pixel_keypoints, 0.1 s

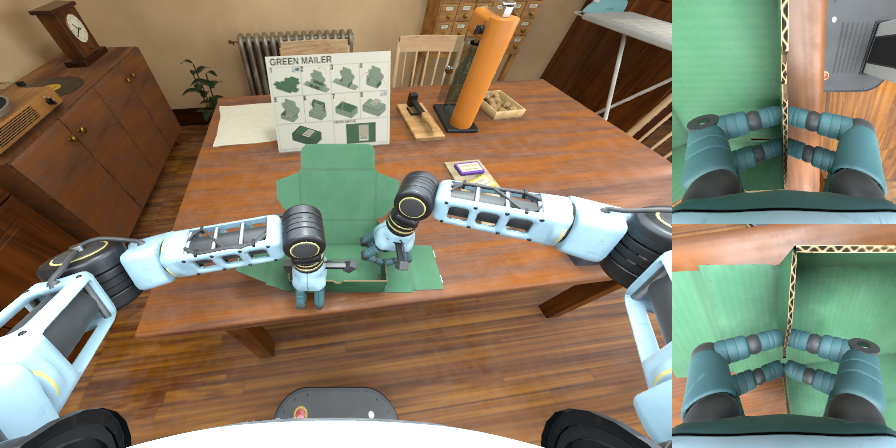R 110 85 605, -14 61 78, -99 -9 -11, 0, tips 19 -7 108, 19 7 109, -19 7 108, -19 -8 109. L -51 149 563, 0 62 79, -2 79 -62, 0, tips 19 5 106, 19 -7 107, -19 -6 106, -19 6 106. Base. Head 0 52. Camera 558, 0 -62 -79

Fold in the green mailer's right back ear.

R559517505547559504539558504t500503498i500495496m500495497r500504497 L472558511476603509477591508t500490492i500517485m500517484r500484485
